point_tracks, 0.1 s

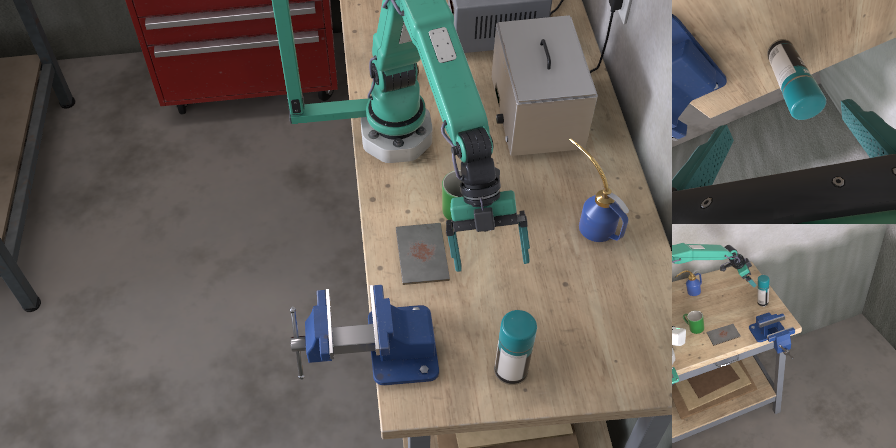R 280 64 1580, 20 90 38, 97 -13 -22, 110. Camera 1564, -7 -60 -80
0: (481.2, 197.8, 1.534)
1: (454.6, 262.9, 1.594)
2: (527.2, 254.3, 1.566)

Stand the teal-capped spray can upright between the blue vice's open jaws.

0: (494.4, 224.5, 1.541)
1: (470.3, 294.2, 1.580)
2: (537.7, 274.2, 1.593)
